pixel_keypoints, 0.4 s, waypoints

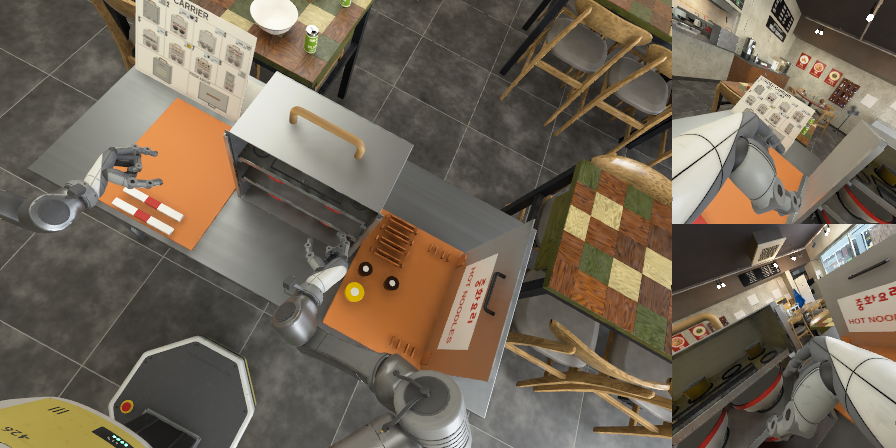R -27 38 877, -20 -72 67, 98 -16 13, 39, tips 12 12 134, 16 89 135, 7 47 80, -11 43 71. L -444 -139 829, 76 -6 65, 31 91 -27, 40, tips 12 -12 134, 16 -90 136, 7 -47 80, -11 -43 71. Base. Camera 1077, 17 -33 -93

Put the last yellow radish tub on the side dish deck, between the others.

R522639592498586582521578584t500500500i500500500m500500500r500500500 L259410500320430500316398500t500500500i500500500m500500500r500499500 B500500500
